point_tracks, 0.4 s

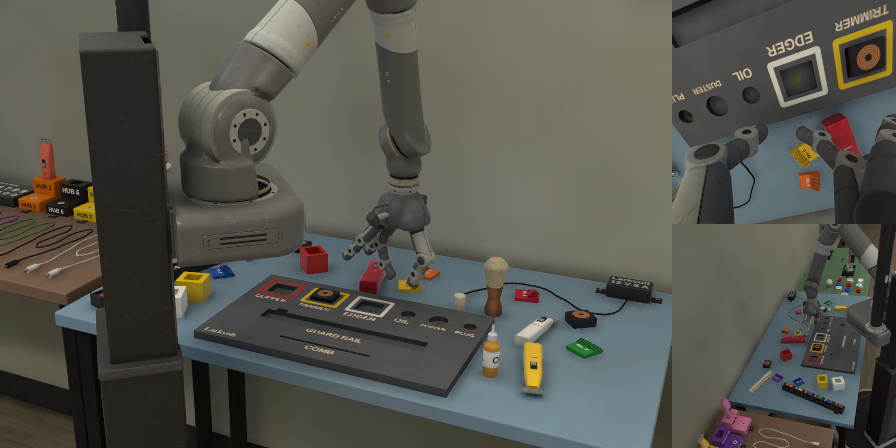R 131 98 1683, 0 94 34, -69 -25 68, 37, tips 0 -34 176, 30 124 158, 0 27 178, -30 119 162. Base. Camera 732, 0 -94 -33
0: (401.6, 215.6, 1.643)
1: (410.4, 275.6, 1.664)
2: (389.4, 267.6, 1.703)
3: (0.000, -0.034, 0.176)
4: (0.030, 0.124, 0.158)
5: (0.000, 0.027, 0.178)
6: (-0.030, 0.119, 0.162)
base: (0.000, 0.000, 0.000)

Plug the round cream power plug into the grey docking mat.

0: (422.4, 216.7, 1.638)
1: (429.6, 277.1, 1.659)
2: (410.9, 269.0, 1.698)
3: (0.000, -0.032, 0.175)
4: (0.030, 0.125, 0.157)
6: (-0.030, 0.124, 0.157)
